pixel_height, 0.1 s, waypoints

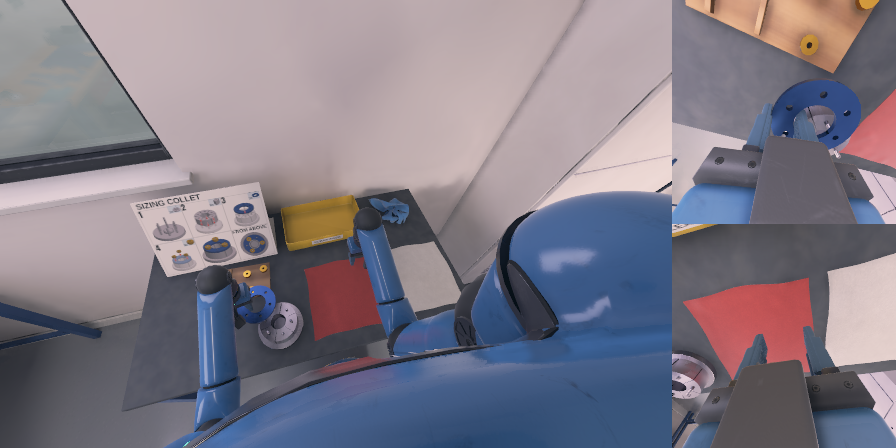R 86 760 395, -1 100 0, 97 1 24, 54. L -293 775 228, 0 100 0, 92 1 39, 34. Base. Camera 876, 0 81 58, 100 0 0

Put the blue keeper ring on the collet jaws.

R360258117500500500500 L249313102500500500466 B500500500
